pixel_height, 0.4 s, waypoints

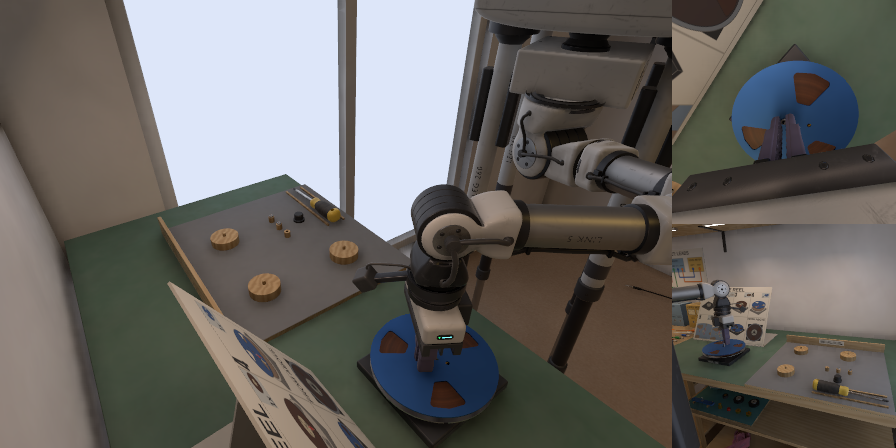R 115 457 359, 1 100 0, -4 0 100, 7. Camera 520, -1 55 84, 100 1 0

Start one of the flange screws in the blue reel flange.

R422358061500500500511
